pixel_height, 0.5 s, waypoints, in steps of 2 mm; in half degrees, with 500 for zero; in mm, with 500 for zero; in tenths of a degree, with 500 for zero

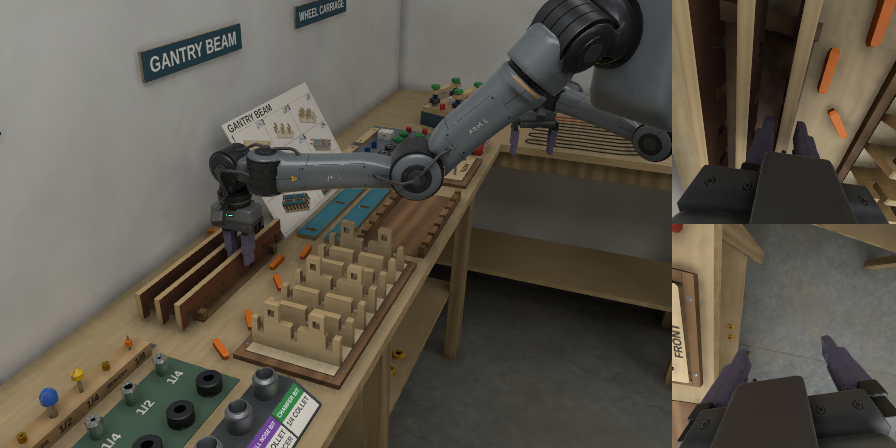R 555 621 1657, 0 100 0, 100 0 1, 94. L -207 650 1116, 0 100 -1, 91 -1 -41, 28. Base. Camera 1551, 0 46 89, 100 1 0

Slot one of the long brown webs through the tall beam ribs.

R530149465 L240255450501499500472 B500500500
